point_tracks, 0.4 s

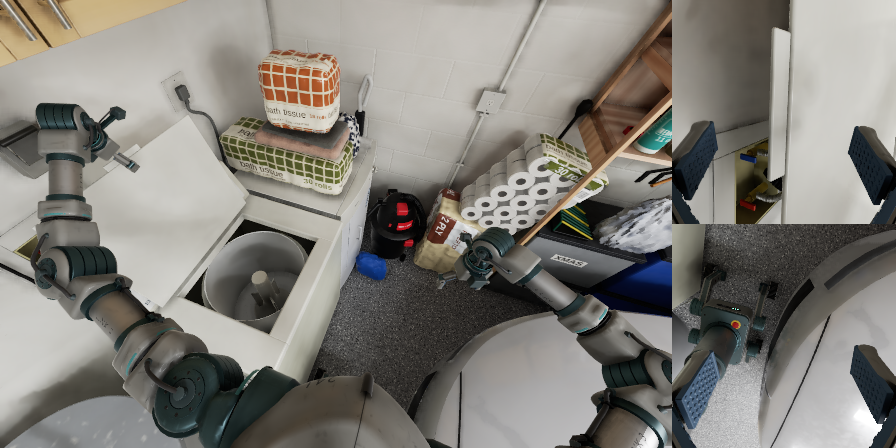R 356 182 760, 0 61 79, 100 2 -1, 96. L -632 -191 747, -30 11 95, 82 54 19, 96. Base. Head 20 52. Camera 1844, 0 -61 -79
0: (473.3, 265.0, 0.665)
1: (436.1, 284.2, 0.761)
2: (475.8, 285.2, 0.759)
10: (92.2, 139.8, 0.634)
11: (136.3, 168.8, 0.759)
12: (96.9, 145.3, 0.736)
base: (0.000, 0.000, 0.000)
head: (0.349, 0.908)

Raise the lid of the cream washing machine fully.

0: (474.4, 265.5, 0.665)
1: (437.0, 284.6, 0.761)
2: (476.6, 285.7, 0.759)
10: (112.0, 144.7, 0.605)
11: (154.7, 173.8, 0.730)
12: (114.2, 149.7, 0.707)
base: (0.000, -0.001, 0.000)
